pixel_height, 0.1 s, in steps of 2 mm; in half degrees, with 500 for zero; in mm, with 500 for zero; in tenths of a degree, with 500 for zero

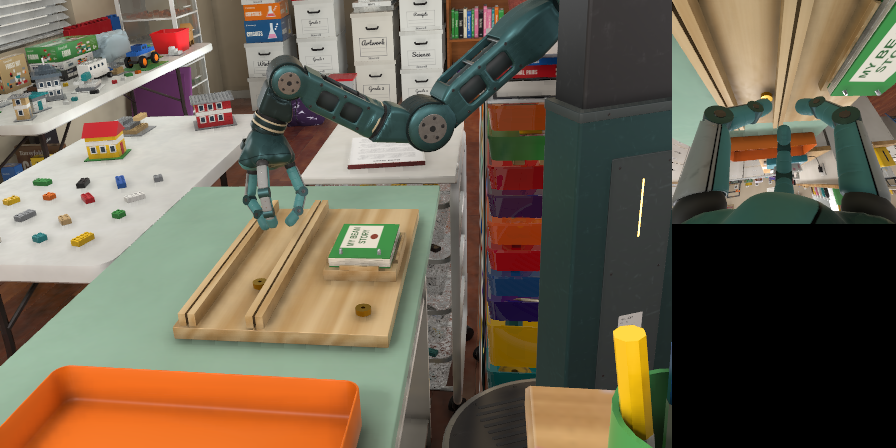R -141 459 1122, 7 90 -43, 80 -31 -52, 33, tips 0 -25 152, 21 12 152, -22 13 153. Base. Camera 1340, -3 39 92, 100 8 0

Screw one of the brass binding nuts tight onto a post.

R267221442513488506501t500500500i500500500m500500500 B500500500
